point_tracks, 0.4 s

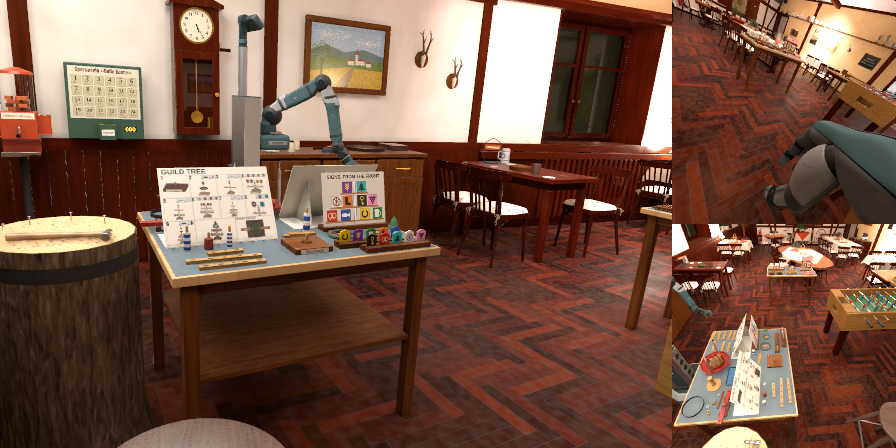R 134 -240 2805, 9 88 47, 86 17 -48, 20, tips 15 23 124, 15 71 126, 6 43 74. Base. Camera 1311, 5 -97 -25
0: (356.8, 161.8, 2.749)
1: (355.2, 180.9, 2.814)
2: (361.3, 181.8, 2.795)
3: (0.015, 0.023, 0.124)
4: (0.015, 0.071, 0.126)
5: (0.006, 0.043, 0.074)
base: (0.000, 0.000, 0.000)

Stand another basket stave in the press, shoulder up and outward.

0: (356.6, 161.7, 2.748)
1: (355.0, 180.8, 2.813)
2: (361.1, 181.7, 2.795)
base: (0.003, 0.000, -0.039)
